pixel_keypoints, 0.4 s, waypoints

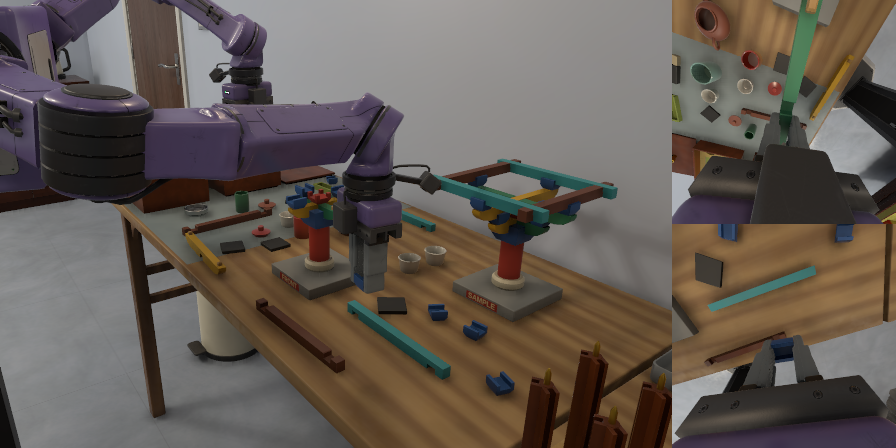R 44 75 793, 1 93 36, 45 32 -84, 27. L -183 -177 1210, 0 93 37, -73 25 -63, 15. Base. Camera 1304, 0 -93 -36

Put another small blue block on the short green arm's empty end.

R508374660502477644515487661 L411290500408377502420373498 B500500500
